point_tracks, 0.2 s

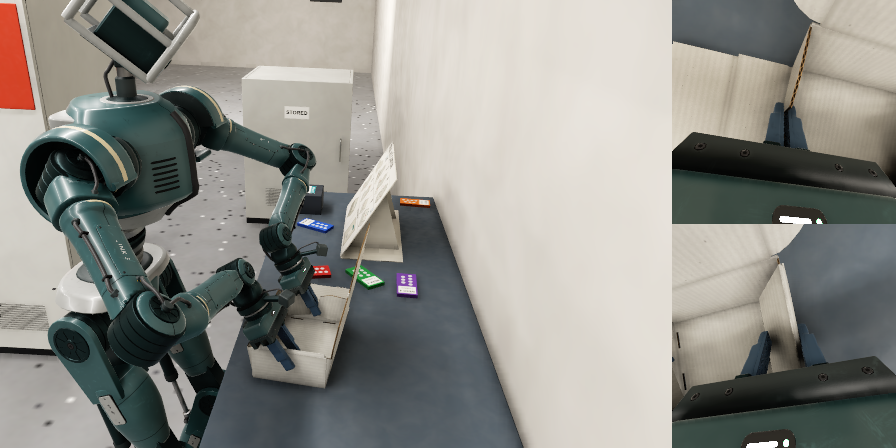R -93 275 1106, 50 82 28, -19 41 -89, 37. L -49 210 1313, 45 85 27, -19 38 -90, 3. Base. Camera 753, 4 -92 -40
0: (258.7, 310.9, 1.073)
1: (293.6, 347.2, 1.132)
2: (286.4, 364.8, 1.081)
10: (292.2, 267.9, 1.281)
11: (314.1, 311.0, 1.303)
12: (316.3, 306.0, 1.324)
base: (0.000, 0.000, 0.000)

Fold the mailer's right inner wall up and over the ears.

0: (259.3, 318.6, 1.073)
1: (291.8, 358.1, 1.125)
2: (285.3, 372.8, 1.081)
10: (292.7, 268.1, 1.281)
11: (314.7, 310.9, 1.303)
12: (316.6, 306.6, 1.322)
